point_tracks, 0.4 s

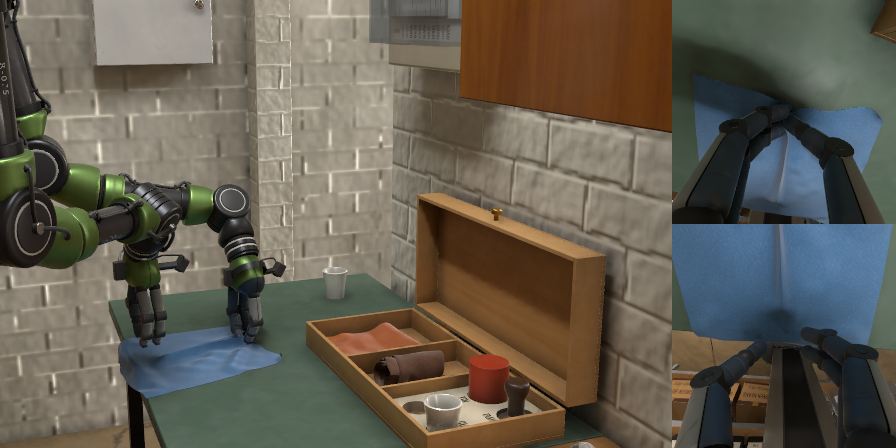R -331 188 1526, 2 98 20, 54 16 -83, 36, tips 0 -27 146, 12 26 147, -12 26 147. L -166 205 1635, -1 97 24, 54 21 -82, 0, tips 0 7 146, 12 -3 146, -12 -4 147. Base. Camera 586, 0 -97 -23
0: (139.3, 264.5, 1.502)
1: (137.9, 327.5, 1.549)
2: (149.5, 336.1, 1.503)
3: (0.000, -0.027, 0.146)
4: (0.012, 0.026, 0.147)
5: (-0.012, 0.026, 0.147)
10: (244.7, 271.5, 1.606)
11: (248.1, 335.2, 1.627)
12: (243.2, 331.8, 1.643)
13: (0.000, 0.007, 0.146)
14: (0.012, -0.003, 0.146)
15: (-0.012, -0.004, 0.147)
base: (0.000, 0.000, 0.000)

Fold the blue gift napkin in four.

0: (139.3, 264.5, 1.502)
1: (137.9, 327.4, 1.550)
2: (149.5, 336.1, 1.503)
3: (0.000, -0.028, 0.146)
10: (252.8, 268.0, 1.610)
11: (256.1, 331.7, 1.631)
12: (251.2, 328.2, 1.648)
13: (0.000, -0.018, 0.131)
14: (0.012, 0.014, 0.137)
15: (-0.012, 0.017, 0.136)
